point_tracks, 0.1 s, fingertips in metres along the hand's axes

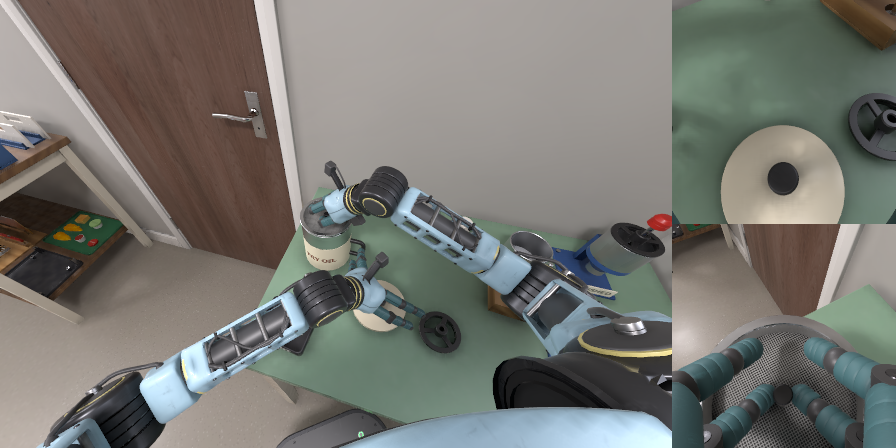R -29 -36 642, -50 8 86, 71 -53 46, 26, tips 19 -21 131, 19 21 131, -19 12 131, -19 -13 132. L 111 136 584, 61 9 78, 59 61 -53, 112, tips 19 92 115, 19 -92 115, -19 -92 115, -19 91 116. Base. Head -19 49. Camera 635, 0 -65 -76
0: (350.0, 200.6, 0.539)
1: (316.0, 213.1, 0.632)
2: (329.7, 203.6, 0.653)
3 thumb: (0.019, -0.021, 0.131)
4 index: (0.019, 0.021, 0.131)
5 middle: (-0.019, 0.012, 0.131)
6 ring: (-0.019, -0.013, 0.132)
10: (354.8, 290.5, 0.490)
11: (406.6, 307.8, 0.549)
12: (365.6, 264.0, 0.619)
13 thumb: (0.019, 0.092, 0.115)
14 index: (0.019, -0.092, 0.115)
15 middle: (-0.019, -0.092, 0.115)
16 ring: (-0.019, 0.091, 0.116)
base: (0.000, 0.000, 0.000)
head: (-0.330, 0.859)

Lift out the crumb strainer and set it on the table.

0: (355.7, 188.5, 0.515)
1: (320.1, 202.9, 0.609)
2: (334.7, 193.6, 0.630)
5 middle: (-0.019, -0.001, 0.126)
6 ring: (-0.019, 0.000, 0.127)
10: (354.6, 290.1, 0.490)
11: (406.6, 307.5, 0.549)
12: (365.5, 263.6, 0.619)
13 thumb: (0.019, 0.089, 0.117)
14 index: (0.019, -0.088, 0.118)
15 middle: (-0.019, -0.089, 0.117)
16 ring: (-0.019, 0.087, 0.119)
